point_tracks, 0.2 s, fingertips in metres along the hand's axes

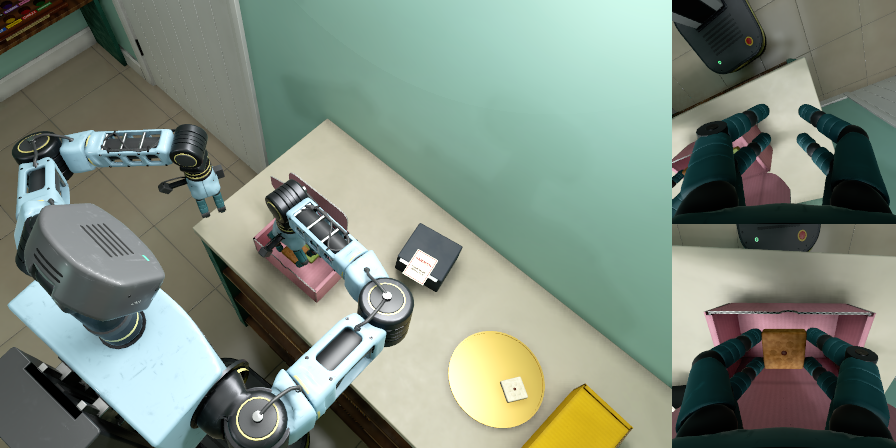R -95 60 1279, 0 48 88, -75 -58 31, 44, tips 18 -30 131, 19 30 131, -19 30 131, -19 -30 131. L -292 -50 1290, 0 47 88, -37 -82 44, 29, tips 19 22 131, 19 -23 131, -19 -23 131, -19 23 131. Base. Camera 1270, 1 -46 -89
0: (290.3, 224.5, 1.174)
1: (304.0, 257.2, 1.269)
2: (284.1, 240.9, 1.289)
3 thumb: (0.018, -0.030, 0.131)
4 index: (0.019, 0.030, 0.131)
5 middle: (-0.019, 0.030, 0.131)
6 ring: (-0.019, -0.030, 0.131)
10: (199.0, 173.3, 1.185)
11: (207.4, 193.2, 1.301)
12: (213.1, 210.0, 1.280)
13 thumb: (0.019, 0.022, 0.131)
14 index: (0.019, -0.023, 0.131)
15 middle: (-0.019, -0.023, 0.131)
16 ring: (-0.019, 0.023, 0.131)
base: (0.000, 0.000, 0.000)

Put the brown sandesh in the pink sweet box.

0: (278.5, 218.4, 1.200)
1: (290.1, 248.5, 1.299)
2: (275.4, 236.0, 1.314)
3 thumb: (0.018, -0.028, 0.130)
4 index: (0.019, 0.025, 0.131)
5 middle: (-0.019, 0.026, 0.130)
6 ring: (-0.019, -0.027, 0.130)
10: (198.9, 173.4, 1.185)
11: (207.3, 193.1, 1.301)
12: (213.1, 210.1, 1.280)
13 thumb: (0.019, 0.023, 0.131)
14 index: (0.019, -0.023, 0.130)
15 middle: (-0.019, -0.022, 0.131)
